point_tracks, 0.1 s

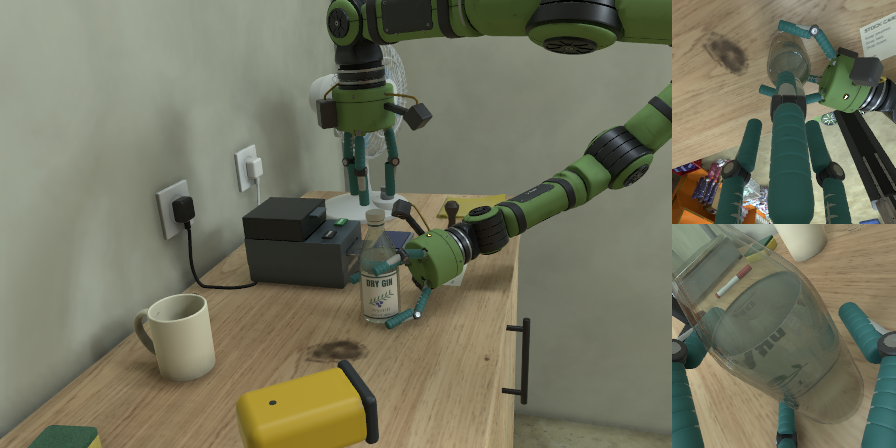R 53 102 875, -83 40 -38, -50 -26 83, 94. L 48 -48 839, 9 94 34, 30 -35 89, 47. Camera 454, -8 -94 -34
0: (433.1, 257.4, 0.921)
1: (393.0, 305.9, 0.828)
2: (350.7, 278.5, 0.922)
10: (362.5, 104.5, 0.798)
11: (374.2, 182.4, 0.868)
12: (362.6, 196.6, 0.809)

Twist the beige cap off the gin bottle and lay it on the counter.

0: (434.8, 256.4, 0.922)
1: (395.1, 304.6, 0.829)
2: (352.6, 277.4, 0.923)
10: (362.6, 104.4, 0.798)
11: (374.3, 182.3, 0.869)
12: (362.7, 196.5, 0.809)
